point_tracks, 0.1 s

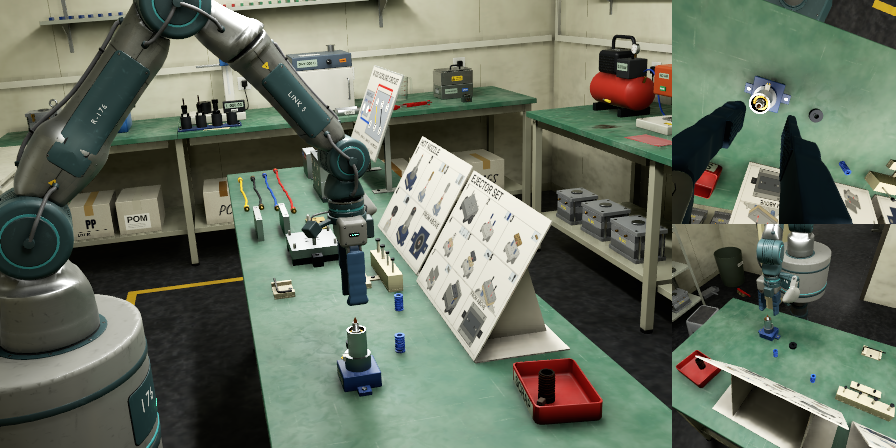R 29 119 1338, 7 95 31, -17 -29 94, 48. Base. Camera 684, -7 -95 -30
0: (346.7, 226.0, 1.301)
1: (354.3, 295.1, 1.306)
2: (347.1, 281.1, 1.370)
base: (0.000, 0.000, 0.000)

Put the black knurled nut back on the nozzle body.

0: (346.6, 220.9, 1.352)
1: (353.0, 286.8, 1.363)
2: (346.4, 273.1, 1.423)
